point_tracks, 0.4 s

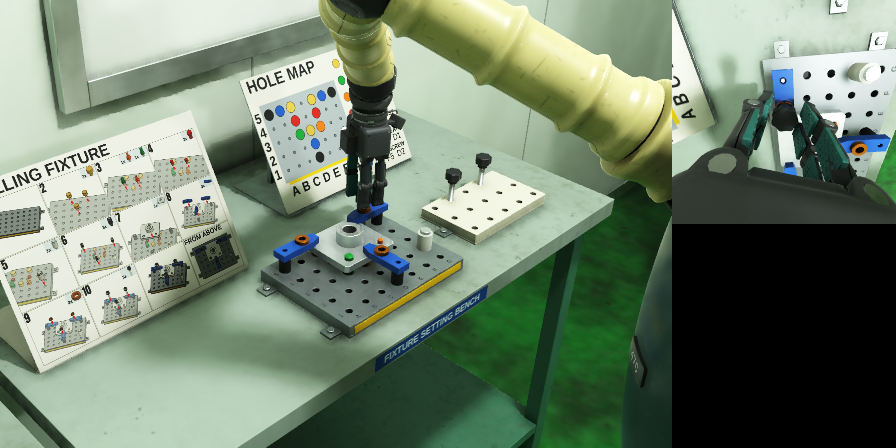R 54 -60 1630, -4 85 53, 41 50 -76, 37. Camera 913, 3 -85 -53
0: (367.3, 132.9, 1.566)
1: (357.2, 183.5, 1.652)
2: (370.4, 198.0, 1.608)

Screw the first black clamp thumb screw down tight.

0: (367.1, 132.7, 1.566)
1: (348.6, 188.3, 1.635)
2: (378.4, 193.2, 1.624)
